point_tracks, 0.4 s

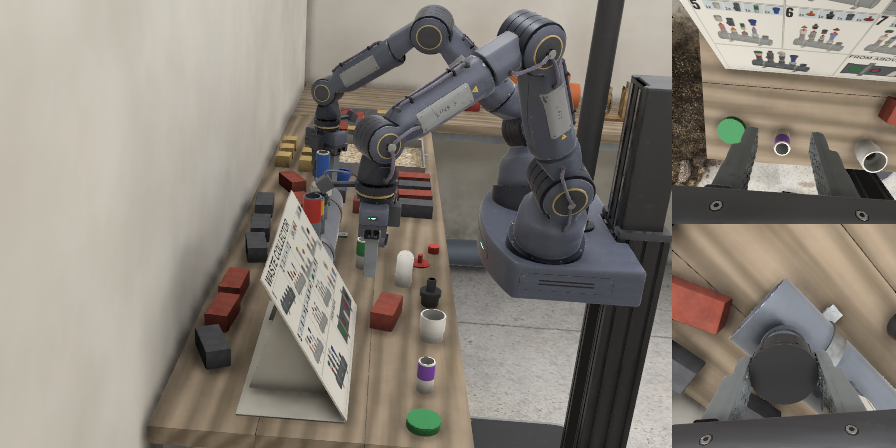R -30 -130 2150, -4 92 38, 72 30 -63, 52. L 60 68 1426, -4 92 38, 7 -38 92, 43. Base. Camera 859, 5 -92 -38
0: (325.4, 129.0, 2.105)
1: (314.0, 169.9, 2.173)
2: (333.4, 177.0, 2.128)
10: (373.9, 197.8, 1.380)
11: (370.2, 255.0, 1.455)
12: (368.9, 270.4, 1.397)
base: (0.000, 0.000, 0.000)

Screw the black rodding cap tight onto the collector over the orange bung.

0: (325.8, 129.1, 2.103)
1: (324.2, 169.5, 2.178)
2: (323.2, 177.4, 2.122)
10: (374.0, 197.8, 1.380)
11: (370.3, 255.0, 1.455)
12: (369.0, 270.5, 1.397)
